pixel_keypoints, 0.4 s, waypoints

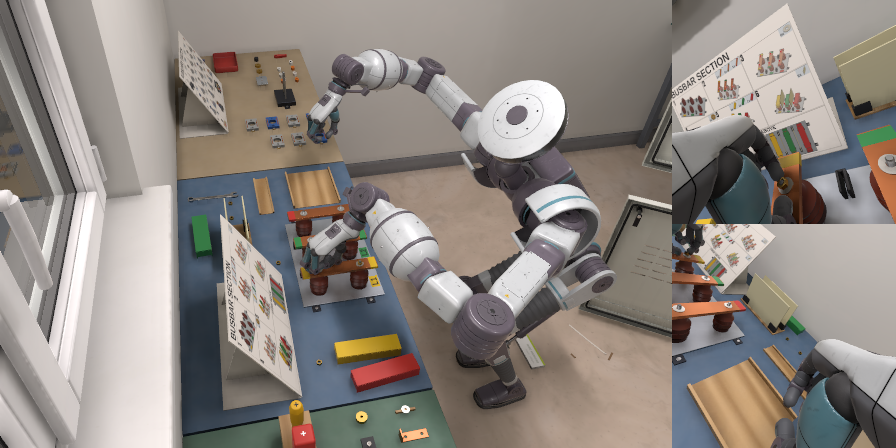R -45 -294 1994, -2 75 66, -80 38 -46, 7, tips 24 39 133, 26 77 135, 9 54 93. L -38 129 1620, -9 78 62, 84 -28 47, 9, tips 24 -38 134, 26 -81 136, 9 -54 93. Base. Camera 1262, 2 -75 -66

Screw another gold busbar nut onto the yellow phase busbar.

R486328501489371501483375501t500500500i500500500m500500500 L483523494483570492476574495t500499499i501503499m500500500 B500500499
